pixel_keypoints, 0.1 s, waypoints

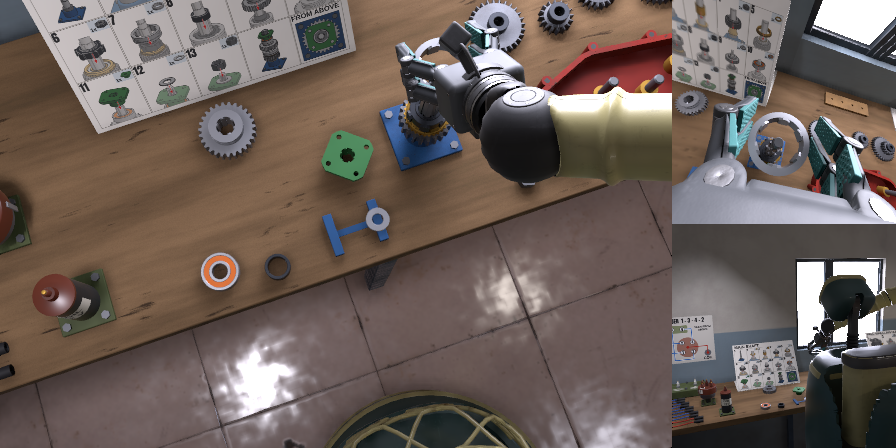R 125 -199 860, -22 -51 83, 94 -32 6, 75. Base. Camera 1822, 0 -20 -98

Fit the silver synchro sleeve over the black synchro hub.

R631336586565298577627267576 B500500500
